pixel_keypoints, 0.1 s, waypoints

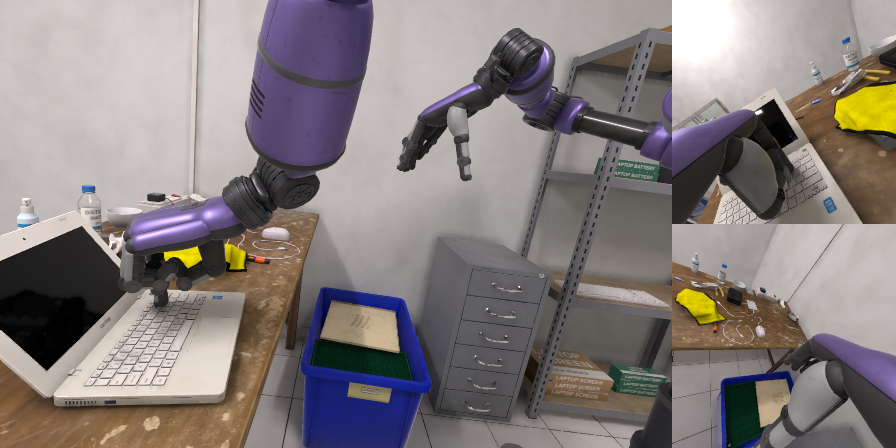R 279 -162 939, -13 97 22, -69 -25 68, 168, tips 26 -19 216, 37 182 218, 7 183 219, -22 184 213, -49 181 180. L -325 137 607, -34 90 27, 93 28 24, 0, tips 37 -77 140, 30 -83 218, 10 -77 130, -17 -70 116, -39 -68 104. Camera 350, 13 -97 -22

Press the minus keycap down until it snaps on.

R603351499 L340521497332609496321605496t500500500i500499501m500500500r500500500l500500500
